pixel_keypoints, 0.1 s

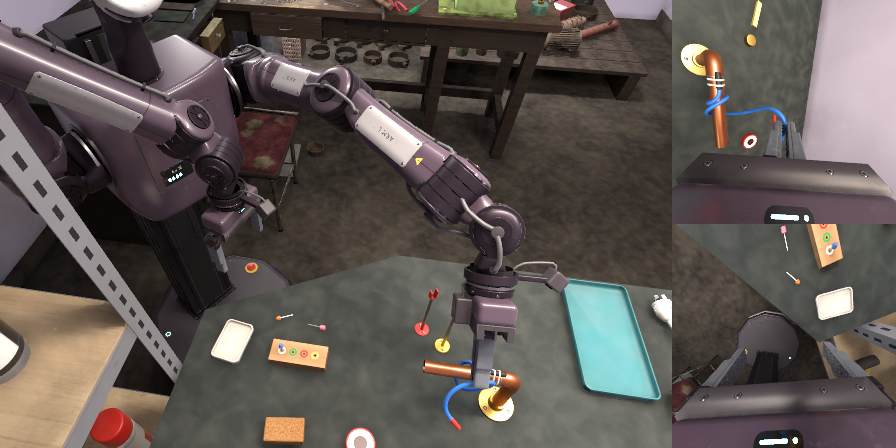R -192 41 853, -1 69 72, -45 64 -62, 110. L 201 213 594, -6 99 12, -12 11 -99, 6. Camera 1621, 0 -65 -76

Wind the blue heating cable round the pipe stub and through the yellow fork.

R394464500422498500384563500 L656577502644705512642690517
